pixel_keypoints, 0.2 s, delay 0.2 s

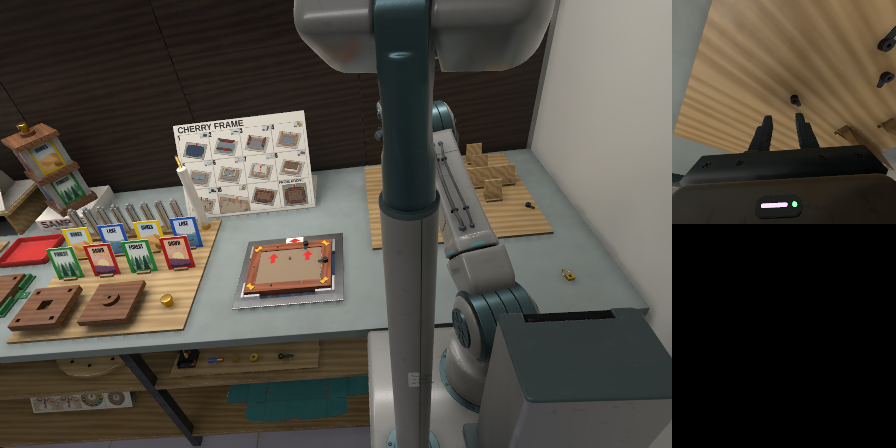R 226 -133 1230, 32 84 44, 72 -52 47, 32. Base. Camera 768, -13 -77 -63

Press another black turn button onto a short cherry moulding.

R566380514571440512581427515 B500500500
